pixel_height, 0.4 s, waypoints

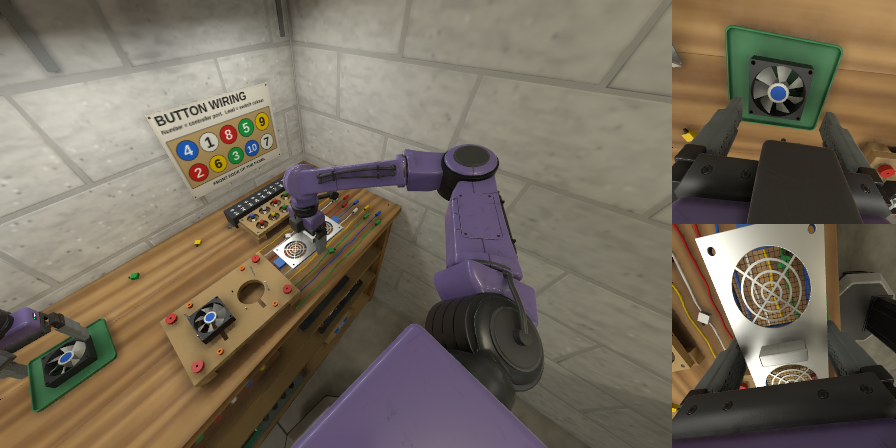R -78 514 423, 0 100 0, 74 0 -68, 87. L -626 552 137, 0 100 0, 70 0 72, 94. Base. Camera 630, 0 72 69, 100 0 0

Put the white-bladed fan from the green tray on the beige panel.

R309239117500500500490 L060355039500498500500 B500500500
